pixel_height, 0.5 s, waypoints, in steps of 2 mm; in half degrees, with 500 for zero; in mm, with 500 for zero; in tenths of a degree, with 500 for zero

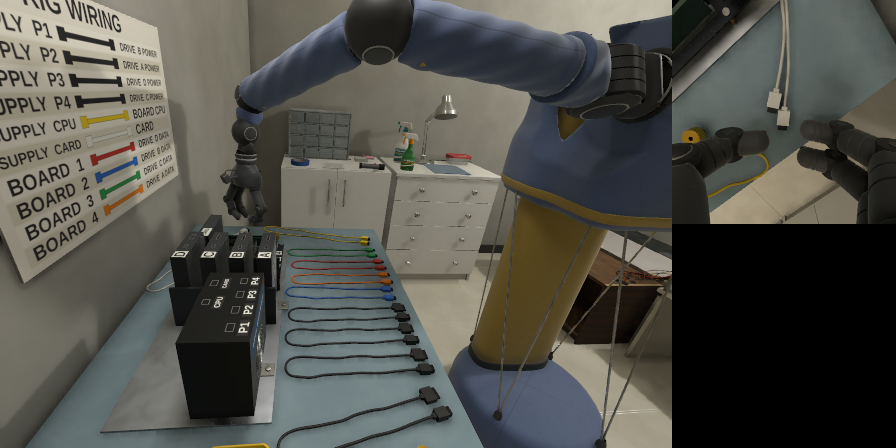R -252 389 862, -3 100 -5, -80 1 60, 28, tips 0 -26 159, 15 24 160, -15 24 160. Base. Camera 1231, 3 41 91, 100 -7 0

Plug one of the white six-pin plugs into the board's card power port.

R246228405500500500498t500501500i500500500m500499500 B500500500
